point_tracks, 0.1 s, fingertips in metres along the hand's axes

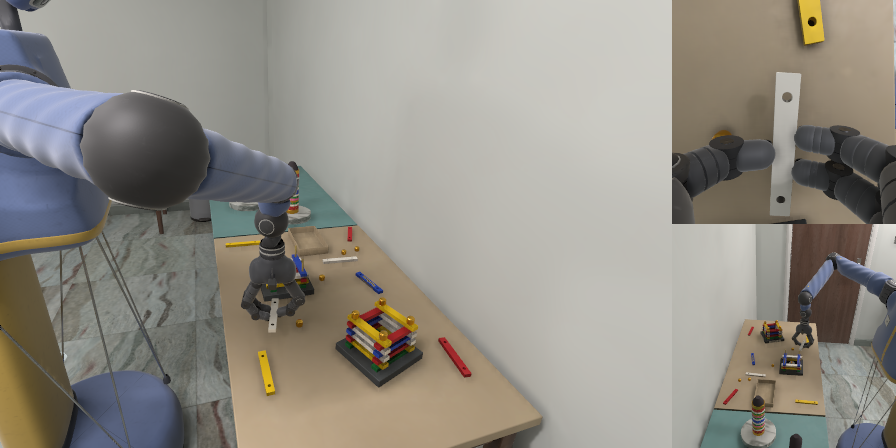R -159 233 956, -5 91 40, -100 -1 -10, 14, tips 0 -19 158, 15 17 160, -15 17 160. Base. Camera 644, 5 -92 -40
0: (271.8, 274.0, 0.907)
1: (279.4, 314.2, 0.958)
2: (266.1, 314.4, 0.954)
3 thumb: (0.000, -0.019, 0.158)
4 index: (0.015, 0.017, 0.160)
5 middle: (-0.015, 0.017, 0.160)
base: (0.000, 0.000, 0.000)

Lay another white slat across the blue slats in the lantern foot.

0: (275.0, 257.0, 0.929)
1: (279.1, 297.9, 0.976)
2: (271.7, 296.9, 0.978)
3 thumb: (0.000, -0.014, 0.156)
4 index: (0.015, 0.013, 0.158)
5 middle: (-0.015, 0.014, 0.158)
